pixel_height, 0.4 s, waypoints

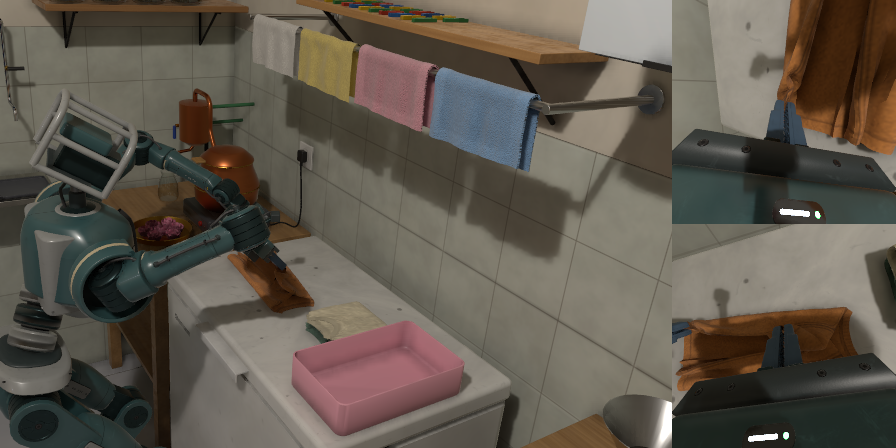R -89 848 1705, 58 73 35, 53 -2 -85, 4. L -143 890 1906, 59 81 3, -77 58 -27, 3. Base. Camera 927, 3 39 92, 100 -8 0

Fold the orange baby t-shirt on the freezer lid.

R271272054504510496502 L263248028509519490502 B500500500
